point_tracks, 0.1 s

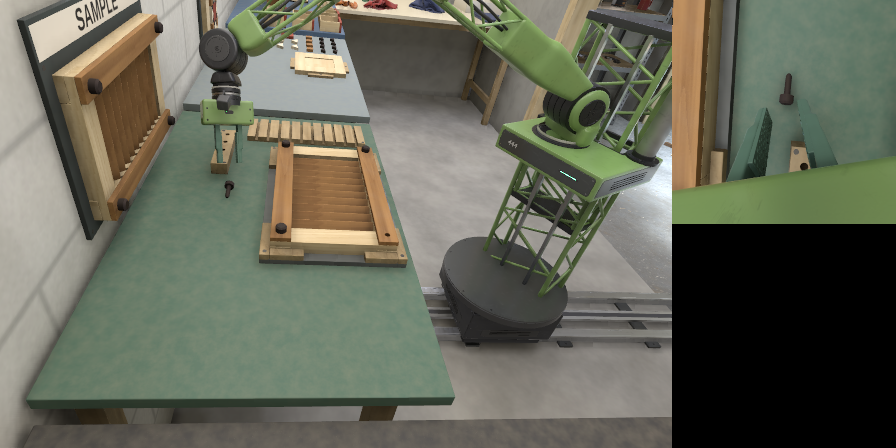R -246 -140 981, 1 99 16, -91 7 -40, 32. Base. Camera 564, 11 -79 -60
0: (226.1, 108.9, 0.962)
1: (240.0, 162.2, 0.992)
2: (217.2, 162.6, 0.971)
base: (0.000, 0.000, 0.000)

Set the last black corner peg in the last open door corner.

0: (229.6, 107.7, 0.974)
1: (240.6, 160.8, 0.989)
2: (217.5, 159.9, 0.978)
